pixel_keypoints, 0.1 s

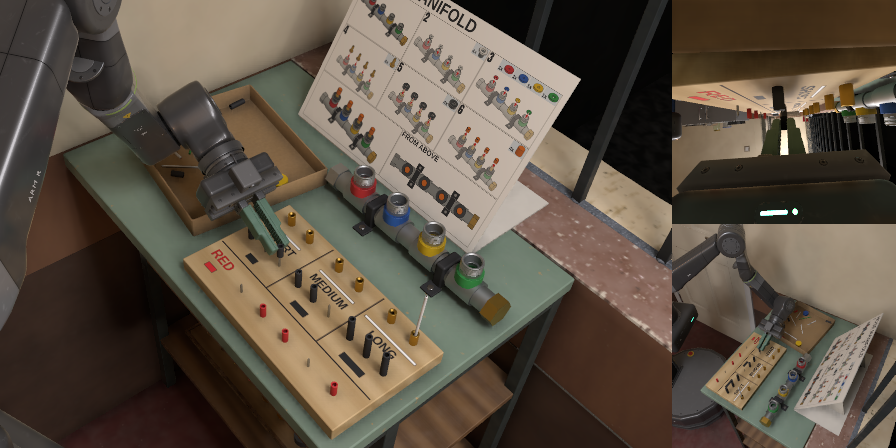R -85 26 1069, 54 83 -15, 77 -42 48, 9. Base. Camera 855, 7 -69 -72

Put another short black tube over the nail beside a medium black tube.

R394425505433535507444525503 B500500500
